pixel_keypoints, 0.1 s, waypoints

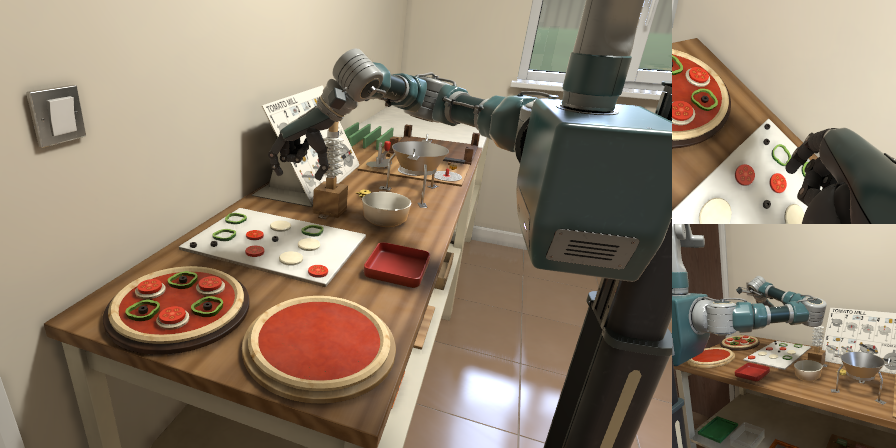R -75 -100 928, -5 90 42, -98 -12 14, 43, tips 15 7 119, 15 86 120, 6 43 75, -10 40 66, -22 39 59. Base. Camera 507, 4 -91 -42

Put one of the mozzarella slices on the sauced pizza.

R454388519467476516441471518t499501500i500500500m500500500r500500501l500500500 B500500500
